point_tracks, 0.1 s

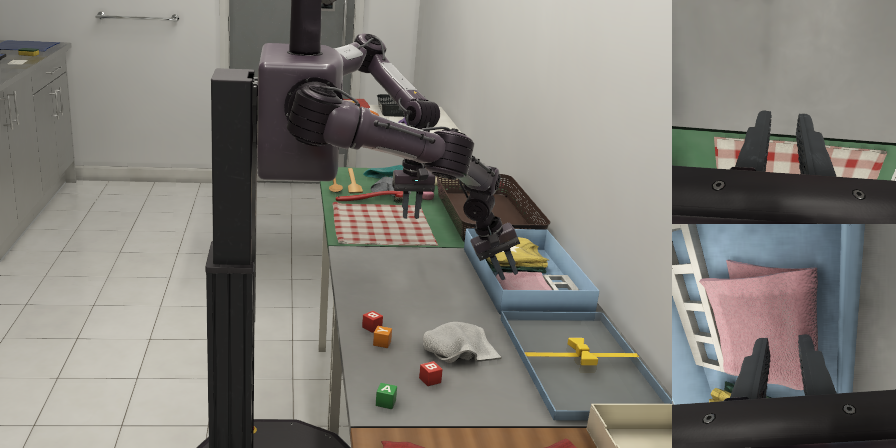R 447 125 2038, 42 83 36, -90 41 10, 24. L 210 -29 2185, -4 93 37, -100 -2 -7, 22. Base. Camera 1705, 4 -93 -37
0: (490.6, 232.9, 1.995)
1: (514.6, 267.6, 2.036)
2: (498.9, 274.5, 2.041)
10: (413.4, 171.7, 2.141)
11: (402.7, 212.5, 2.183)
12: (417.4, 212.8, 2.186)
base: (0.000, 0.000, 0.000)

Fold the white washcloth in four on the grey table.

0: (491.3, 224.8, 1.988)
1: (515.4, 259.8, 2.028)
2: (499.6, 266.7, 2.033)
10: (413.4, 171.7, 2.141)
11: (402.6, 212.5, 2.184)
12: (417.4, 212.8, 2.187)
